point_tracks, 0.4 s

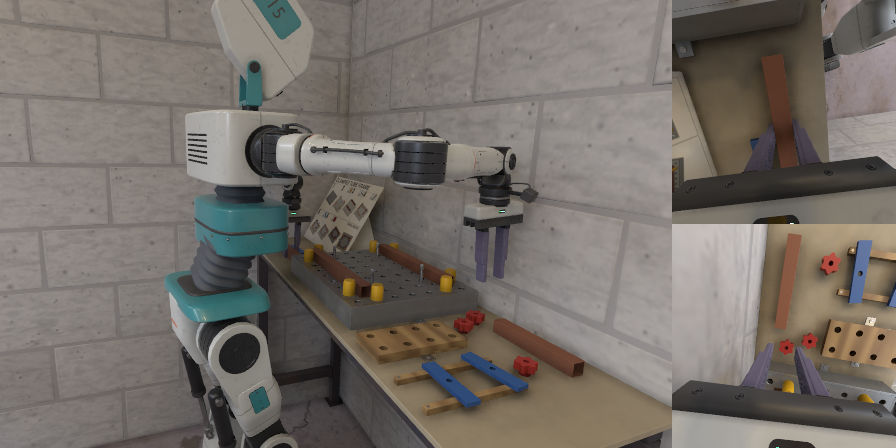R 354 115 982, 2 97 23, -92 11 -38, 40. L -164 107 1547, -4 98 19, -92 4 -39, 30. Base. Camera 424, 3 -98 -19
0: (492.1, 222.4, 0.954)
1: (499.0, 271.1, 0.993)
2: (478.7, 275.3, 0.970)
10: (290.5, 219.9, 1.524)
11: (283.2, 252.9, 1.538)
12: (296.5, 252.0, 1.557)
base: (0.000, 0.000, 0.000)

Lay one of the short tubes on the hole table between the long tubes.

0: (529.1, 238.6, 0.882)
1: (537.6, 289.1, 0.923)
2: (516.5, 295.5, 0.901)
10: (290.6, 219.9, 1.524)
11: (287.2, 252.5, 1.544)
12: (292.6, 252.2, 1.551)
